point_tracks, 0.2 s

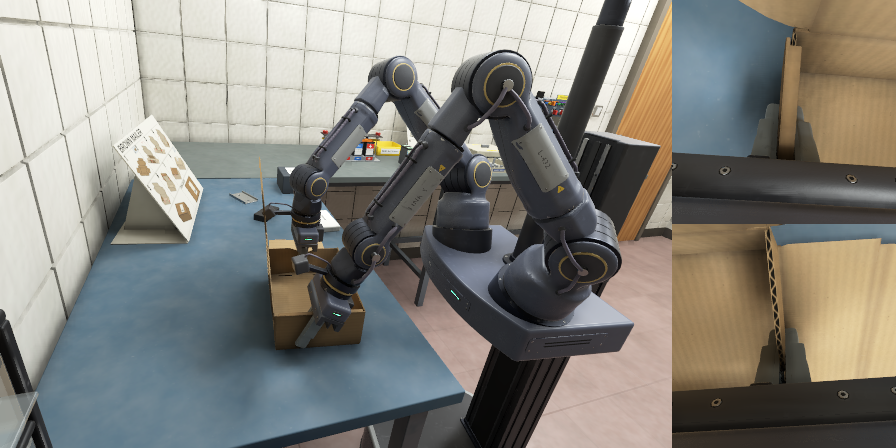R -88 106 916, -12 90 41, -24 -43 87, 2. L -64 214 694, -51 81 28, -20 -43 88, 9. Base. Camera 516, 10 -90 -42
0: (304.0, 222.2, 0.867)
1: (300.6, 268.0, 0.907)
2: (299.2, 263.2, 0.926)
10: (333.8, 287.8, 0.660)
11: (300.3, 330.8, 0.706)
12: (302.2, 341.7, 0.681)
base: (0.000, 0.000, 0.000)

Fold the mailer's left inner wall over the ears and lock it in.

0: (304.0, 223.3, 0.868)
1: (302.1, 270.4, 0.903)
2: (299.8, 262.6, 0.934)
10: (332.6, 291.6, 0.664)
11: (299.6, 334.8, 0.709)
12: (301.2, 344.5, 0.686)
